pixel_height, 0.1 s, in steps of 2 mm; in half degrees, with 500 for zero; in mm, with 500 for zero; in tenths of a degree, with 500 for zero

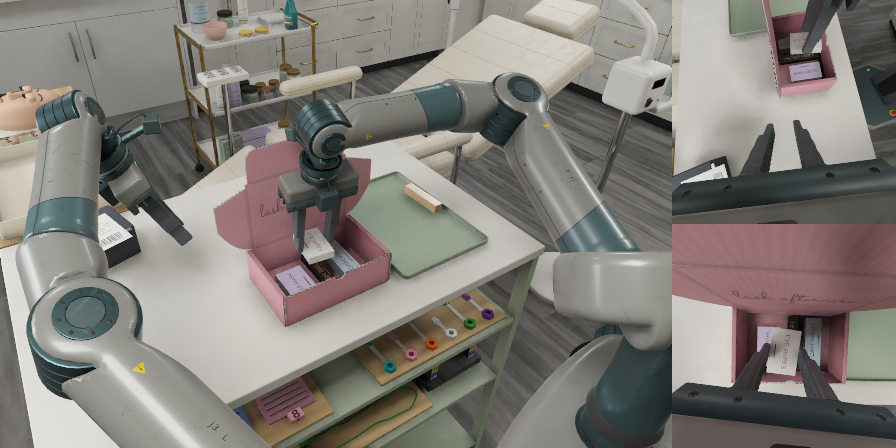R -37 617 767, -8 98 19, 90 -1 44, 50. L -270 561 720, 36 91 23, 54 0 -84, 34. Base. Camera 1597, 0 60 80, 100 -1 0

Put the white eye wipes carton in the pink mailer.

R296246490500487501492 L177229518 B500500500
